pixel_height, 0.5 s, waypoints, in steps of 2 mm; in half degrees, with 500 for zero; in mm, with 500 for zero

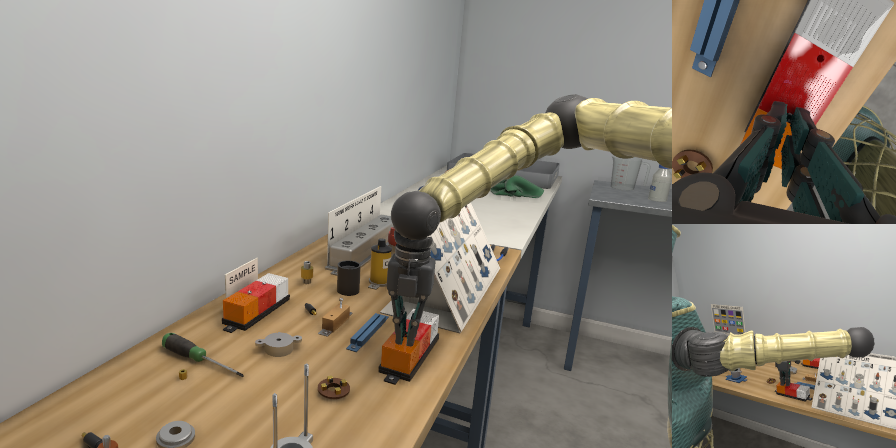R 148 500 901, 0 100 0, 96 0 -28, 8. Camera 1435, 1 31 95, 100 -3 0

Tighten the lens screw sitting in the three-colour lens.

R403329468500546500499
